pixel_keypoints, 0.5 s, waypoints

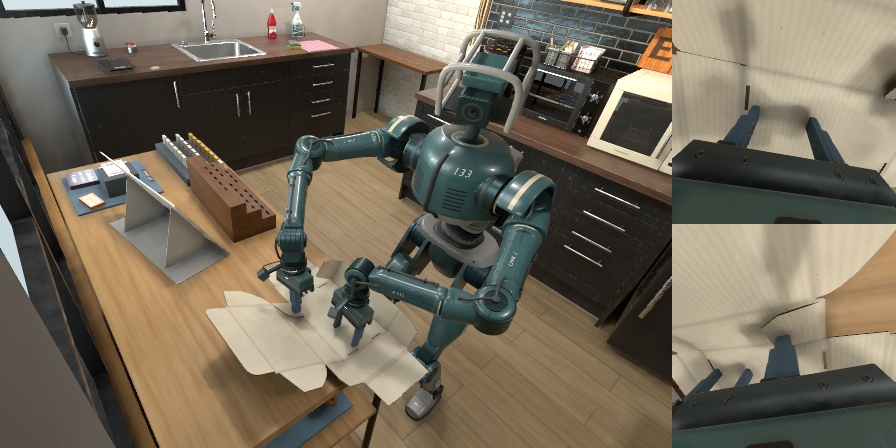R -109 231 1080, 1 91 42, -65 -31 69, 0. L 27 291 1052, -15 83 54, -62 -50 61, 66. Base. Camera 875, 7 -80 -60

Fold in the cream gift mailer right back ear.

R457541524463602515459598515 L517615505499646507521680502 B500500500
